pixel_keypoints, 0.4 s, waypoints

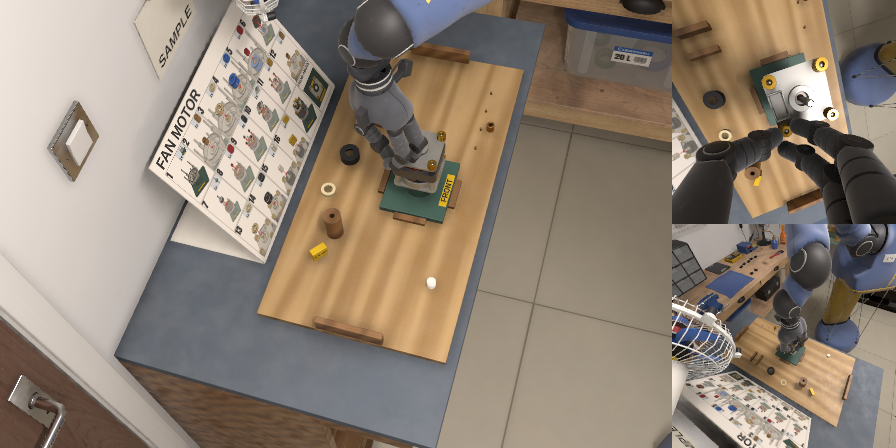R 96 -118 1405, 21 55 81, 74 45 -50, 0, tips 0 -13 176, 15 16 178, -15 3 175. Base. Camera 1330, -10 -49 -87

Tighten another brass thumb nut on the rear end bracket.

R548320503552388502557400501t500518491i500483492m500492496 B500500500
